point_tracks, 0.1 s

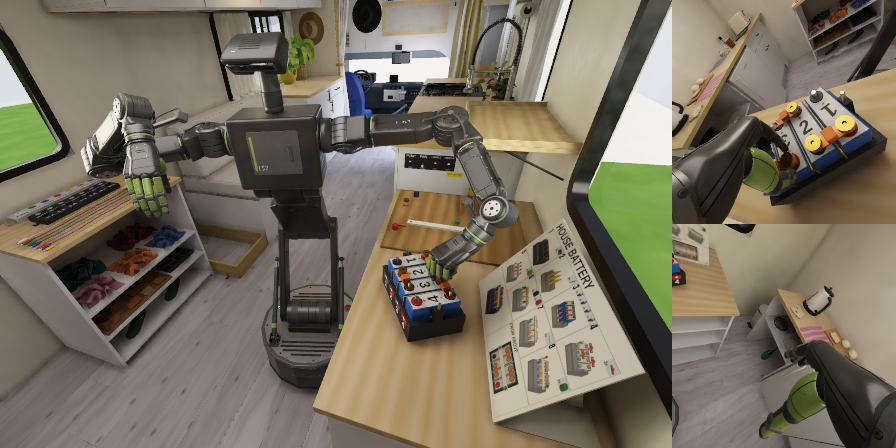R -423 -61 753, 6 83 56, 32 51 -79, 96, tips 15 -12 123, 21 106 124, 4 106 125, -13 107 122, -28 104 102. L 285 139 820, 7 82 56, 99 -14 9, 16, tips 13 -26 125, 16 -69 126, 7 -45 71, -10 -41 64, -21 -41 58. Base. Camera 726, -7 -83 -56
0: (144.6, 152.0, 0.686)
1: (167.0, 188.5, 0.799)
2: (161.3, 209.7, 0.707)
3: (0.015, -0.012, 0.123)
4: (0.021, 0.106, 0.124)
5: (0.004, 0.106, 0.125)
6: (-0.013, 0.107, 0.122)
7: (-0.028, 0.104, 0.102)
10: (447.2, 239.4, 0.752)
11: (447.2, 273.7, 0.822)
12: (434.6, 275.7, 0.819)
13: (0.013, -0.026, 0.125)
14: (0.016, -0.069, 0.126)
15: (0.007, -0.045, 0.071)
16: (-0.010, -0.041, 0.064)
17: (-0.021, -0.041, 0.058)
base: (0.000, 0.000, 0.000)

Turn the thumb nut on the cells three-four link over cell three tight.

0: (144.6, 152.0, 0.686)
1: (167.0, 188.6, 0.799)
2: (161.3, 209.7, 0.707)
10: (447.2, 239.3, 0.752)
11: (444.4, 274.0, 0.821)
12: (437.3, 275.1, 0.819)
13: (0.016, -0.042, 0.122)
14: (0.016, -0.053, 0.123)
17: (-0.021, -0.041, 0.057)
